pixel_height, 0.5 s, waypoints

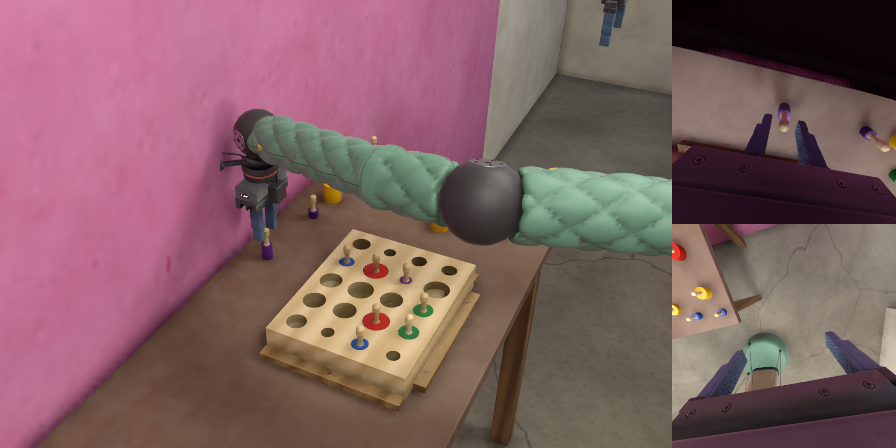R 587 625 1620, 0 100 0, 47 0 88, 110. L -148 871 1241, 0 100 0, 47 0 88, 33. Camera 942, -1 57 82, 100 1 0

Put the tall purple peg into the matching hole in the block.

R610030317500500500500 L265235054500500500500
